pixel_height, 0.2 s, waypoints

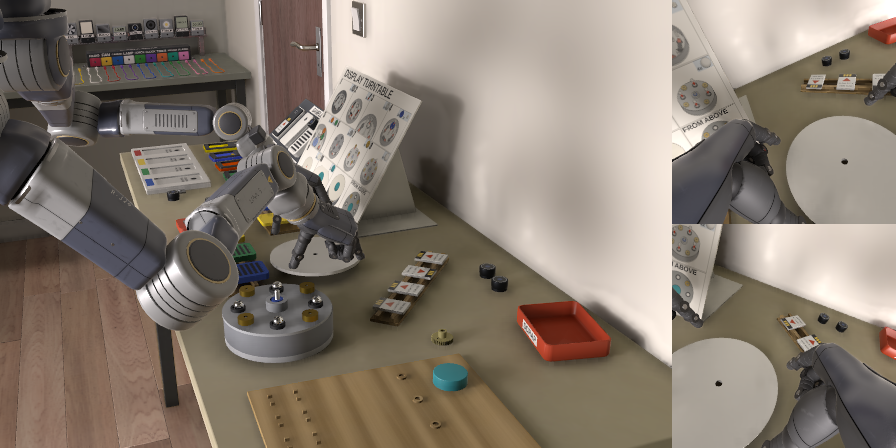R -25 544 1237, -10 94 33, 96 1 27, 71, tips 15 -13 123, 16 104 124, 6 44 75, -10 40 66, -22 40 59. L -68 543 1394, 9 94 -33, -96 0 -26, 72, tips 15 12 123, 15 -105 124, 6 -44 75, -10 -41 66, -21 -40 59. Base. Camera 596, -1 36 93, 100 2 0

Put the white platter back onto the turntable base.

R325265036500500500501t500500500i500502500m500500500r500500500l500500500 L303233036500500500501t500500500i500500500m500500500r500500499l500500500 B500500500
